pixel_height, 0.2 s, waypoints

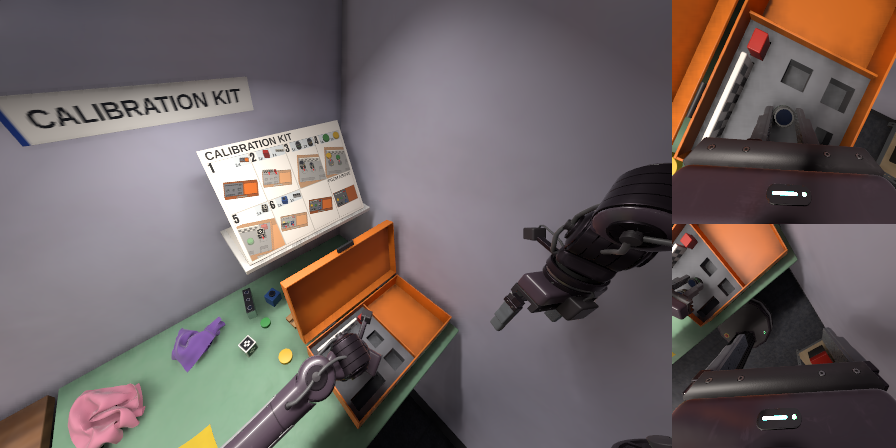R 368 417 222, 0 100 0, 99 0 15, 110. L 72 681 263, 22 90 38, 87 0 -50, 31. Base. Head -9 39. Camera 740, 0 63 78, 100 0 0

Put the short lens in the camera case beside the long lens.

R525317323500500500500 L361352053500500500470 B500500500
